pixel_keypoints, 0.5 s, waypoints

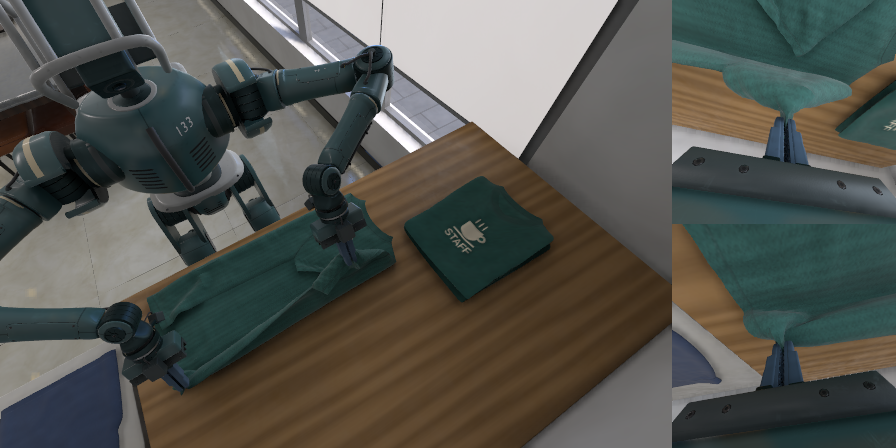R -348 358 719, 32 81 50, 85 -48 22, 3. L 33 80 745, 29 80 52, 86 -46 23, 4. Base. Camera 849, -6 -51 -86

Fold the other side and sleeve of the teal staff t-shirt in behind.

R314673538342728523349722521 L489476564506532563500537566 B500500500
